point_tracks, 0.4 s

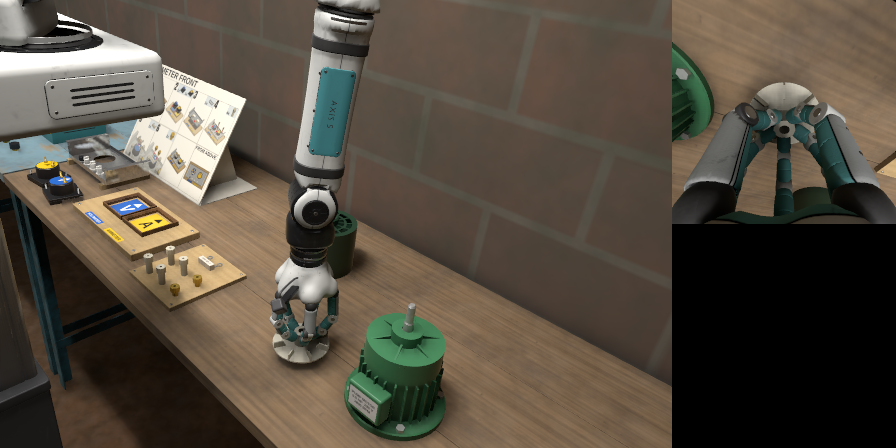R -58 186 927, -9 88 47, -23 -48 84, 19, tips 0 -18 146, 17 -7 145, 10 15 146, -10 14 146, -17 -5 145. Base. Camera 1437, 9 -87 -48
0: (305.9, 272.3, 0.870)
1: (303.5, 337.2, 0.910)
2: (299.4, 322.5, 0.943)
3: (0.000, -0.018, 0.146)
4: (0.017, -0.007, 0.145)
5: (0.010, 0.015, 0.146)
6: (-0.010, 0.014, 0.146)
7: (-0.017, -0.005, 0.145)
base: (0.000, 0.000, 0.000)

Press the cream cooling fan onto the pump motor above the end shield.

0: (322.8, 232.6, 0.819)
1: (318.4, 300.4, 0.866)
2: (315.5, 291.6, 0.886)
3: (0.000, 0.000, 0.135)
4: (-0.003, 0.002, 0.131)
5: (-0.004, -0.007, 0.130)
6: (0.003, -0.005, 0.131)
7: (0.005, 0.001, 0.131)
